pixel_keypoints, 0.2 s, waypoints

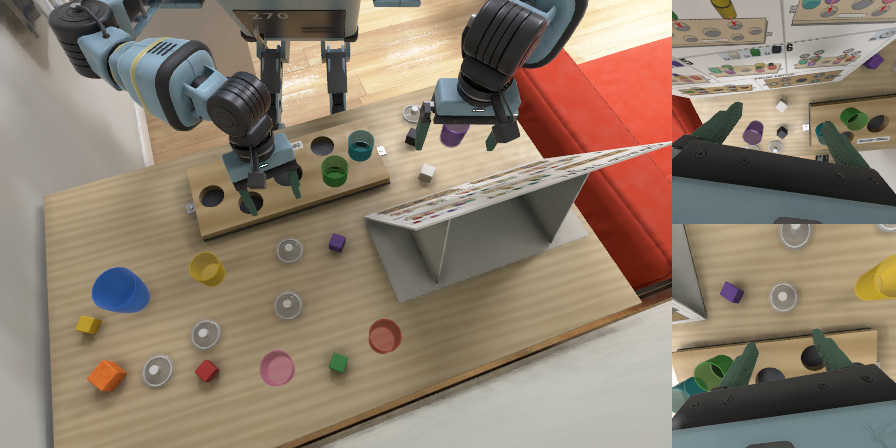R -115 -45 723, 12 61 78, -91 39 -16, 76. L 201 -138 651, 0 41 91, -100 -1 1, 110. Base. Camera 732, -1 -41 -91

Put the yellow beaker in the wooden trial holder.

R395417481440479478389501482 L641299501
